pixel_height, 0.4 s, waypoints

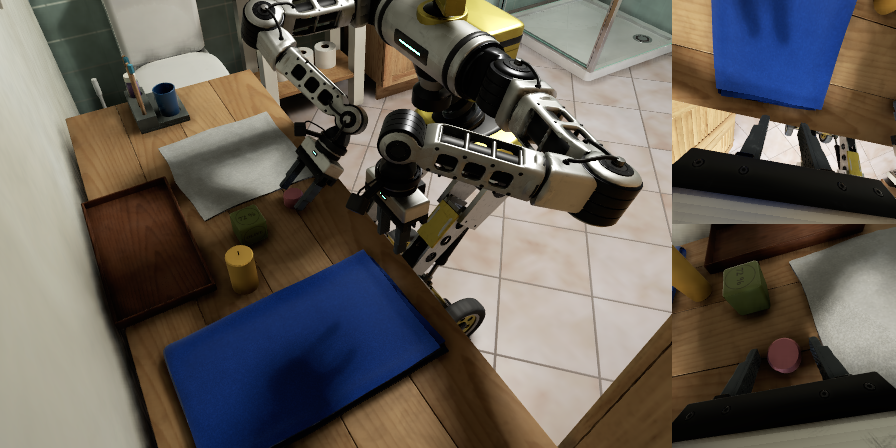R -103 766 813, -62 71 -34, -47 0 88, 68. L 89 636 568, 0 100 0, -48 0 88, 40. Base. Camera 794, -1 73 69, 100 1 0

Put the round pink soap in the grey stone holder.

R292193028500500500465 L391236157500500501500 B501500500
